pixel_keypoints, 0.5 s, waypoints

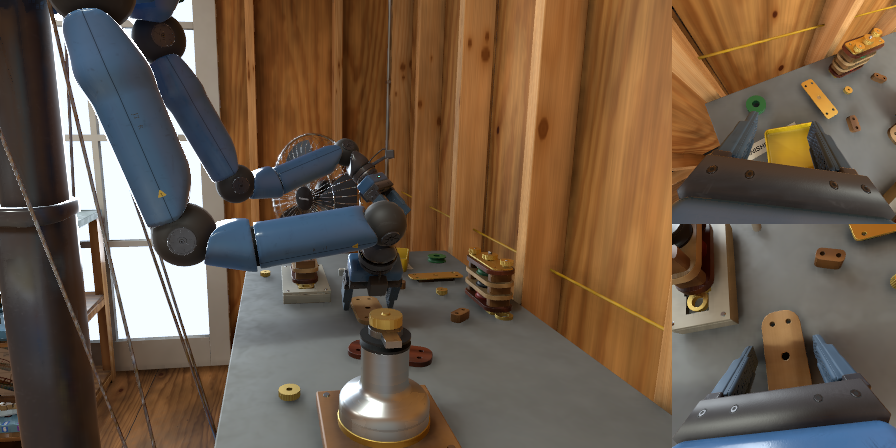R 64 153 982, -7 69 72, 99 -2 13, 78. L 167 -30 1308, 63 75 -21, -50 19 -85, 70. Base. Camera 1227, 0 -98 -20

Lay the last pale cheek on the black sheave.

R539559501515616503547614499 L533433500 B500500500
